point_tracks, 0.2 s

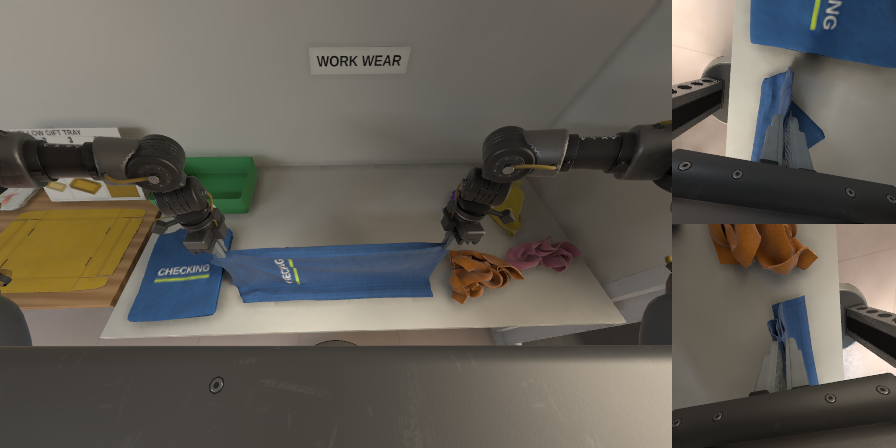R 317 56 633, 0 65 76, 3 76 -65, 6. L -318 77 620, 0 65 76, -2 -76 65, 5. Base. Head 0 56. Camera 786, 0 -56 -83
0: (465.6, 214.0, 0.542)
1: (445.3, 239.1, 0.642)
2: (448.6, 246.7, 0.625)
10: (200.4, 222.8, 0.529)
11: (221.7, 247.1, 0.628)
12: (218.9, 254.7, 0.612)
base: (0.000, 0.000, 0.000)
head: (-0.001, 0.976)

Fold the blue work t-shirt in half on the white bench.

0: (471.4, 216.0, 0.521)
1: (449.8, 242.5, 0.619)
2: (453.2, 250.0, 0.603)
10: (194.7, 225.2, 0.508)
11: (217.2, 251.5, 0.604)
12: (214.7, 257.8, 0.591)
